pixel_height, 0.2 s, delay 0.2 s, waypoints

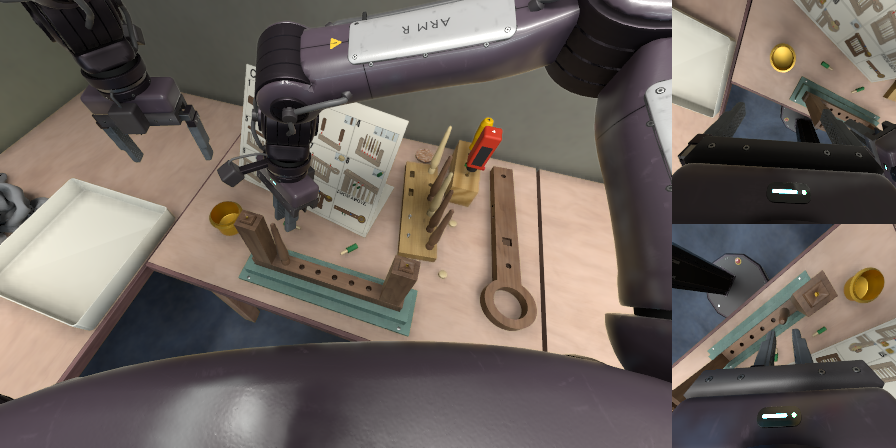R -94 450 280, -16 98 -14, -63 1 78, 23. L -280 350 352, 0 100 0, 100 0 4, 110. Base. Camera 684, 0 86 51, 100 0 0

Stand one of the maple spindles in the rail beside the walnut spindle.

R285217236500501500500 L170152333500500500500 B500500500
